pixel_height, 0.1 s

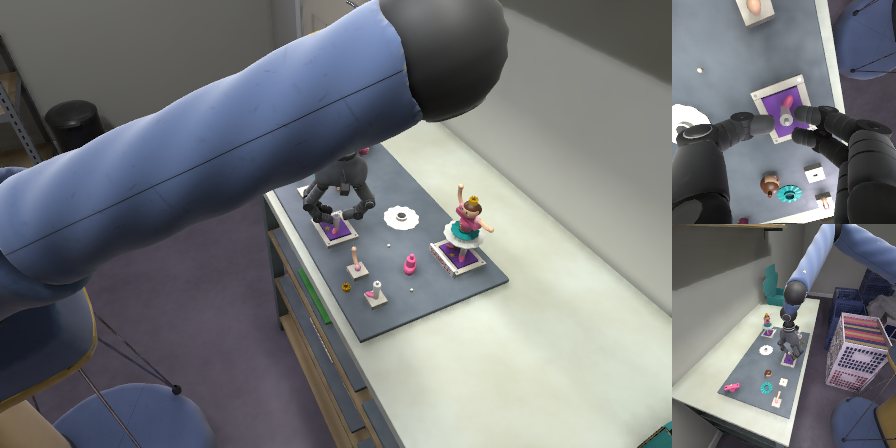R 10 707 759, -4 100 -1, -100 -5 -3, 20, tips 0 -22 158, 15 21 160, -15 21 160. Camera 764, 1 69 72, 100 -1 0

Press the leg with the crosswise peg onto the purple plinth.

R338211084500500500501t500499500i500501500m500501500
